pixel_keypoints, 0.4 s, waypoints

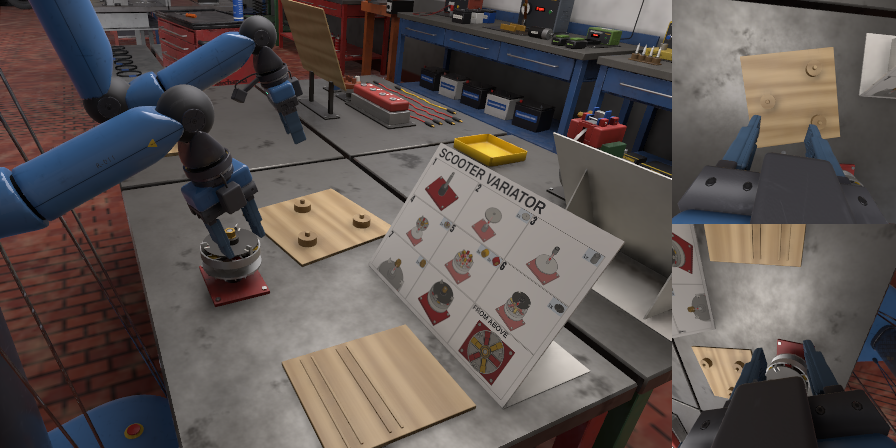R -153 23 790, 22 77 60, -74 54 -42, 50. L -95 -211 1122, 29 77 56, 33 47 -82, 60. Base. Camera 599, 4 -87 -49

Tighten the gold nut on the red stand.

done
